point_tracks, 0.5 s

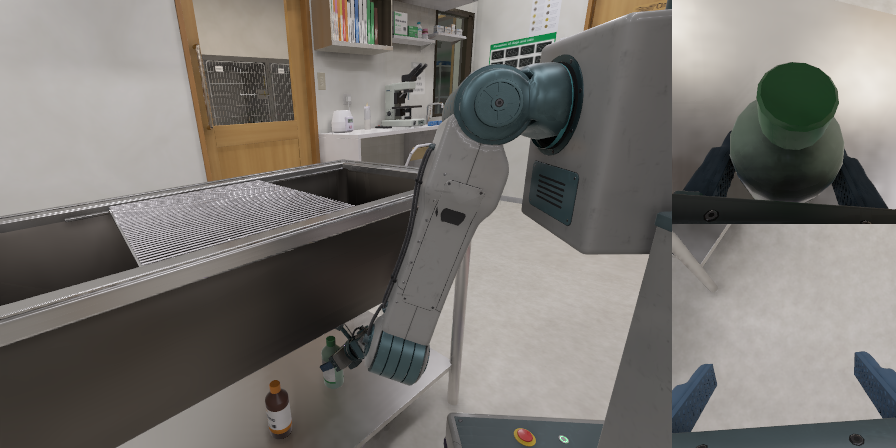R 797 -71 1134, -34 81 48, 28 -39 87, 110. L -15 439 1054, -53 53 66, 62 -28 73, 64. Camera 867, -6 -95 -32
0: (590.1, 171.7, 1.077)
1: (572.2, 209.3, 1.077)
2: (559.6, 196.4, 1.191)
10: (351.5, 349.2, 0.975)
11: (338.5, 352.2, 1.085)
12: (321.9, 367.6, 1.023)

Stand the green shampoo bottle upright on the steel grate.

0: (590.3, 171.8, 1.077)
1: (572.3, 209.3, 1.077)
2: (559.8, 196.4, 1.191)
10: (380.6, 356.8, 0.869)
11: (359.5, 361.1, 0.972)
12: (346.2, 377.7, 0.914)
